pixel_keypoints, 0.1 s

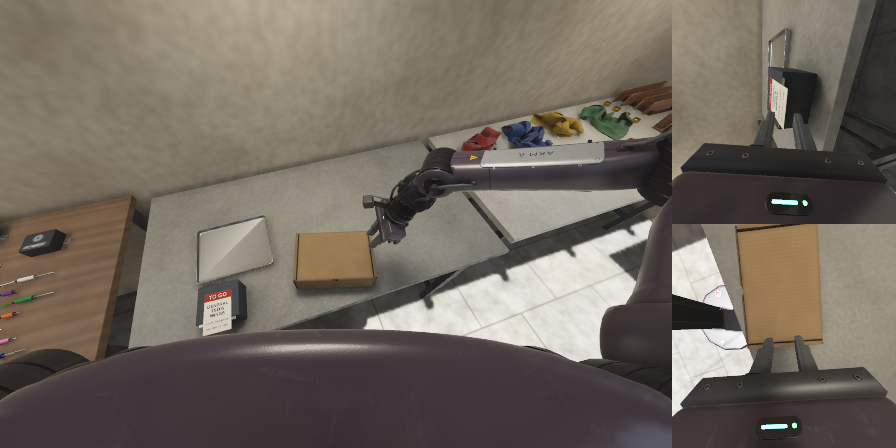R 106 42 656, -34 52 78, -5 -84 54, 30. L -318 320 585, -23 -58 78, 9 78 62, 26. Base. Head 0 57. Camera 1555, 0 -54 -84

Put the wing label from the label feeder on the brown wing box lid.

R557486500 L370746538383675531377663533 B500500500 E499500
